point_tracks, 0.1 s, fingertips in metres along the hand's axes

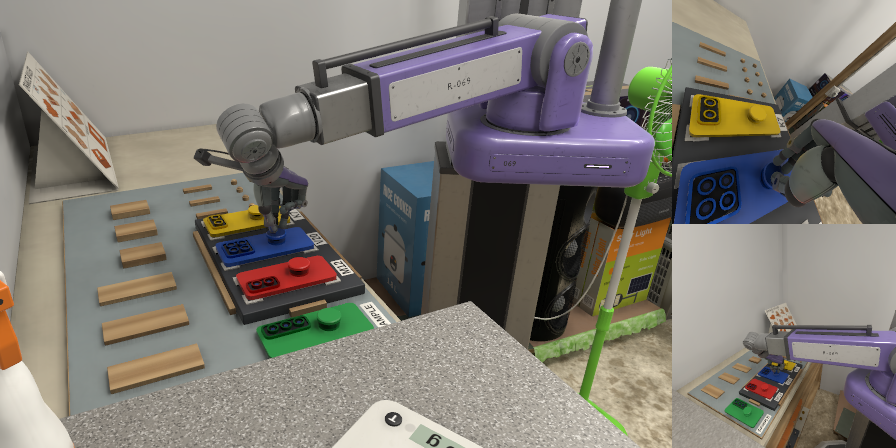R -107 -1 990, 0 89 45, 35 -42 84, 6, tips 15 38 122, 24 60 122, 6 58 123, -9 32 78, -18 32 70. Base. Camera 526, 0 -89 -45
0: (271.6, 158.9, 0.936)
1: (271.7, 225.7, 0.979)
2: (278.2, 219.5, 1.001)
3 thumb: (0.015, 0.038, 0.122)
4 index: (0.024, 0.060, 0.122)
5 middle: (0.006, 0.058, 0.123)
6 ring: (-0.009, 0.032, 0.078)
7 little: (-0.018, 0.032, 0.070)
base: (0.000, 0.000, 0.000)

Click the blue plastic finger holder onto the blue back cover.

0: (272.3, 163.0, 0.940)
1: (272.4, 229.4, 0.983)
2: (278.7, 223.2, 1.005)
4 index: (0.024, 0.058, 0.122)
5 middle: (0.006, 0.058, 0.122)
6 ring: (-0.009, 0.031, 0.077)
7 little: (-0.018, 0.032, 0.071)
